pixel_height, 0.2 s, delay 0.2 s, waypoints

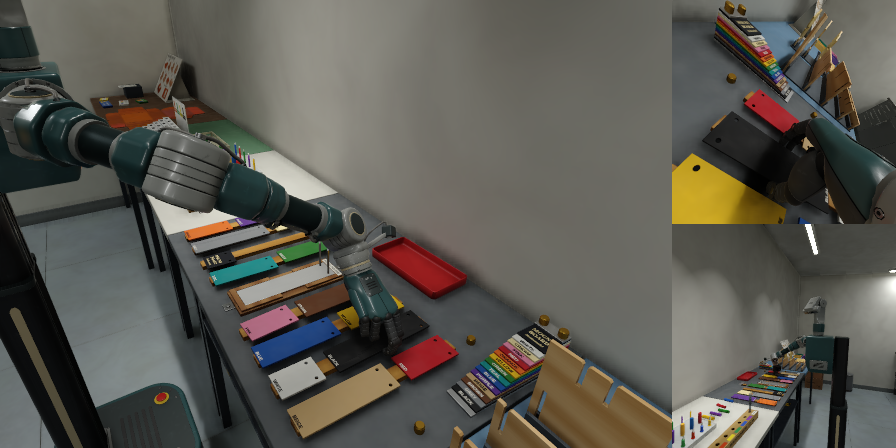R 85 577 608, 1 100 -2, 54 -2 -84, 56, tips 15 11 124, 24 82 126, 6 82 125, -10 41 64, -21 39 58. Base. Camera 598, 0 47 88, 100 0 0

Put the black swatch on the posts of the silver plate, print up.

R378324050500500500497t500502500i500500500m500500500r500500500l500500500 B500500500
